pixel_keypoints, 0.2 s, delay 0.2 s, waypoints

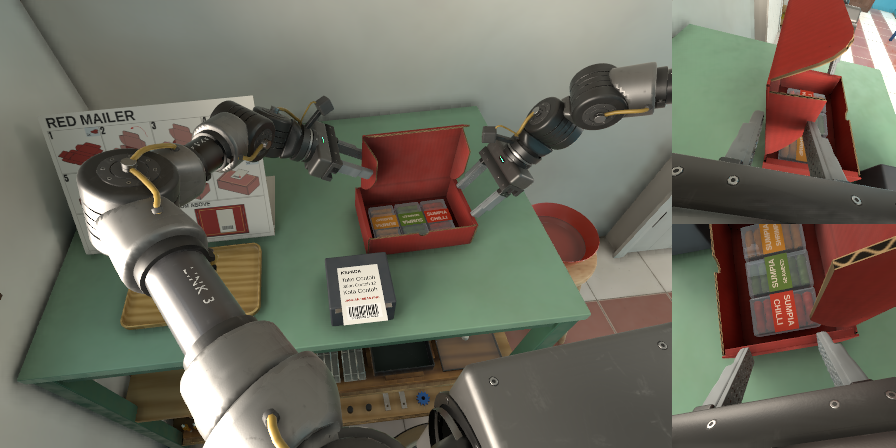R 287 -57 836, -51 60 62, -18 -78 60, 70. L 56 -123 799, 86 20 47, 14 80 -59, 44. Base. Camera 706, -4 -62 -78

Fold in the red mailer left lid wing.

R675406510639487510624445506 L487379508541420510535391504 B500500500
